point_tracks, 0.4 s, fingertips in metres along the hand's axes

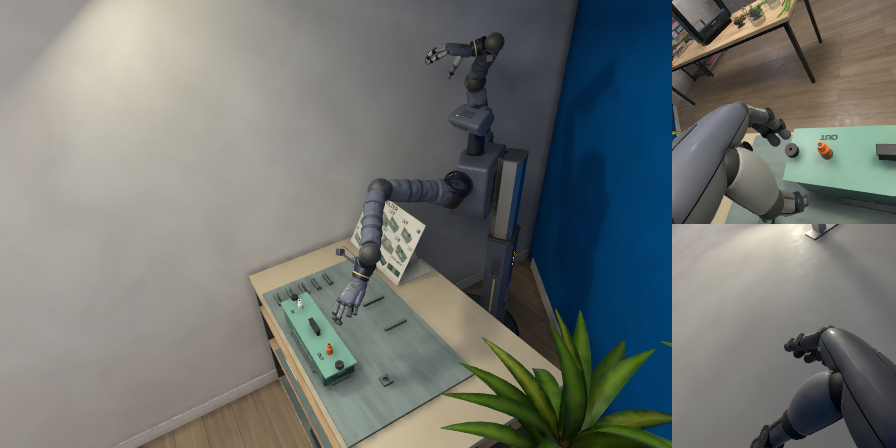R 420 -631 1653, -54 50 68, -84 -37 -39, 96, tips 15 -12 123, 21 106 124, 4 106 125, -13 107 122, -28 104 102. L 27 301 1359, -9 84 53, 52 -42 75, 60, tips 15 -9 124, 24 -84 125, 6 -84 125, -10 -40 66, -22 -39 60. Base. Camera 1219, -10 -84 -53
0: (460.1, 44.5, 1.572)
1: (448.5, 75.3, 1.676)
2: (427.4, 60.4, 1.630)
3 thumb: (0.015, -0.012, 0.123)
4 index: (0.021, 0.106, 0.124)
5 middle: (0.004, 0.106, 0.125)
6 ring: (-0.013, 0.107, 0.122)
7 little: (-0.028, 0.104, 0.102)
10: (346.7, 285.6, 1.295)
11: (349.1, 306.1, 1.389)
12: (336.9, 320.0, 1.329)
13 thumb: (0.015, -0.009, 0.124)
14 index: (0.024, -0.084, 0.125)
15 middle: (0.006, -0.084, 0.125)
16 ring: (-0.010, -0.040, 0.066)
17 little: (-0.022, -0.039, 0.060)
base: (0.000, 0.000, 0.000)

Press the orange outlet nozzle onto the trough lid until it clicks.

0: (459.9, 44.6, 1.571)
1: (448.3, 75.4, 1.675)
2: (427.2, 60.6, 1.629)
10: (348.9, 282.9, 1.293)
11: (351.3, 303.5, 1.387)
12: (339.2, 317.5, 1.327)
14 index: (0.024, -0.085, 0.125)
15 middle: (0.006, -0.085, 0.125)
16 ring: (-0.010, -0.041, 0.066)
17 little: (-0.021, -0.039, 0.060)
